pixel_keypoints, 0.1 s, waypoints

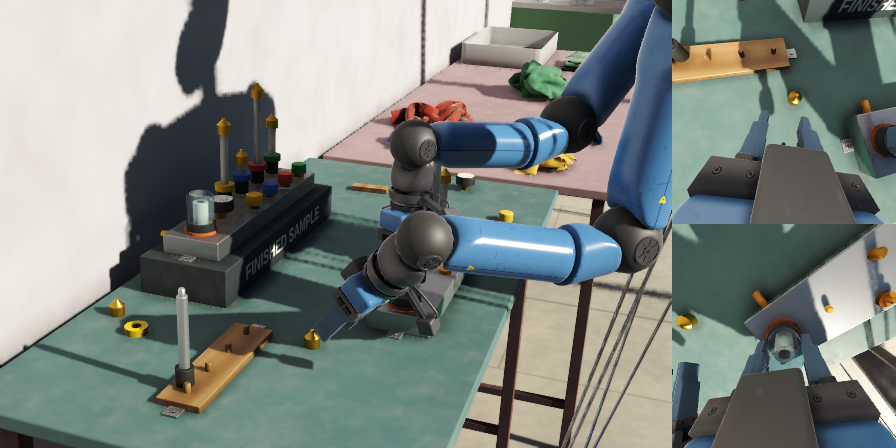R 113 88 1418, -3 94 35, 70 -23 68, 46. L 0 145 1287, -51 56 65, 65 -25 72, 42. Base. Camera 655, 3 -94 -35

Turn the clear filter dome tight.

R573474500555585503581573496 L543584500 B500500500
